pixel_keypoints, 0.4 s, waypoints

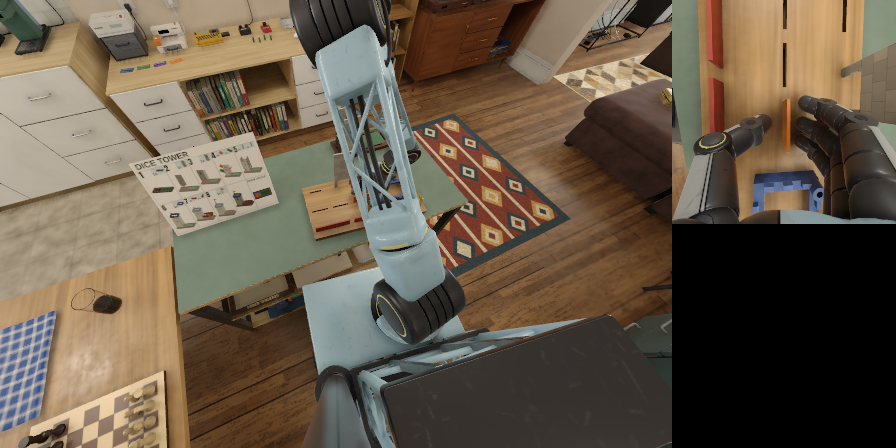R 110 -115 966, -40 45 80, -23 -89 39, 31, tips 0 -28 176, 30 27 178, 0 26 178, -30 27 178. Camera 843, 0 -49 -87

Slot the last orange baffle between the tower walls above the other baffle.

R541431499526460506525455493t500520497i500515501m500483494r500515501
